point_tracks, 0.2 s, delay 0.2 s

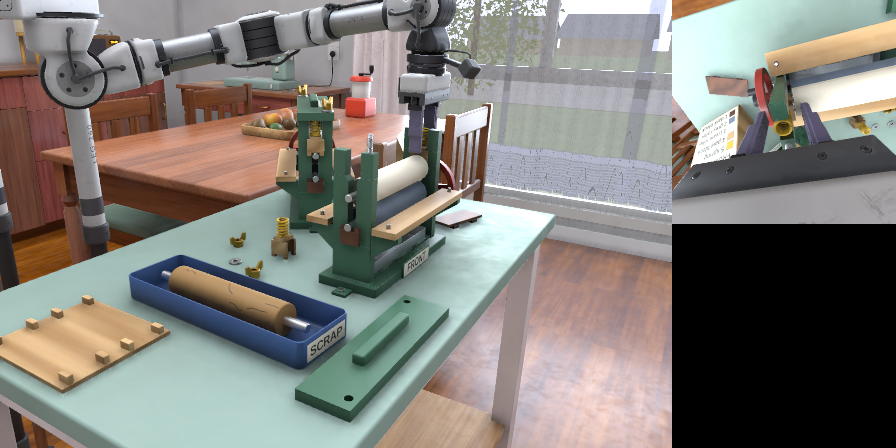R 152 -142 997, -1 94 33, -53 27 -80, 46. Base. Camera 1229, 1 -94 -33
0: (425.6, 72.4, 0.958)
1: (428.4, 139.6, 1.024)
2: (413.2, 145.4, 0.970)
base: (0.000, 0.000, 0.000)

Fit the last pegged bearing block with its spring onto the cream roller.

0: (425.9, 65.3, 0.954)
1: (428.8, 133.3, 1.020)
2: (413.5, 138.8, 0.967)
